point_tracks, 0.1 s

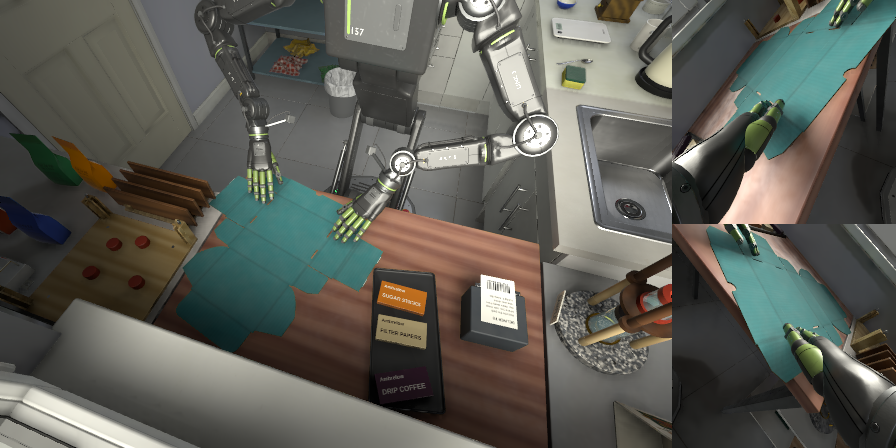R -216 -147 1042, 1 57 82, 7 82 -57, 31, tips 56 104 74, 26 144 97, 3 155 100, -18 145 98, -39 121 88. L 79 -11 947, -1 56 83, 79 -50 35, 31, tips 55 -104 74, 27 -144 94, 4 -156 99, -18 -145 97, -39 -121 88. Base. Camera 770, -1 -55 -83
0: (262.5, 151.0, 0.943)
1: (270.2, 173.0, 1.056)
2: (269.4, 184.3, 1.027)
3: (0.056, 0.104, 0.074)
4: (0.026, 0.144, 0.097)
5: (0.003, 0.155, 0.100)
6: (-0.018, 0.145, 0.098)
7: (-0.039, 0.121, 0.088)
10: (364.9, 194.1, 0.847)
11: (367.7, 215.1, 0.956)
12: (354.7, 223.6, 0.938)
13: (0.055, -0.104, 0.074)
14: (0.027, -0.144, 0.094)
15: (0.004, -0.156, 0.099)
16: (-0.018, -0.145, 0.097)
17: (-0.039, -0.121, 0.088)
base: (0.000, 0.000, 0.000)

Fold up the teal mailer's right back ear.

0: (264.4, 150.6, 0.947)
1: (271.8, 172.4, 1.060)
2: (271.4, 183.1, 1.033)
4: (0.027, 0.144, 0.097)
5: (0.006, 0.148, 0.107)
7: (-0.040, 0.122, 0.086)
10: (367.0, 187.9, 0.862)
11: (369.6, 209.0, 0.970)
12: (358.2, 217.2, 0.954)
14: (0.027, -0.142, 0.098)
15: (0.005, -0.150, 0.106)
16: (-0.018, -0.145, 0.098)
17: (-0.040, -0.122, 0.085)
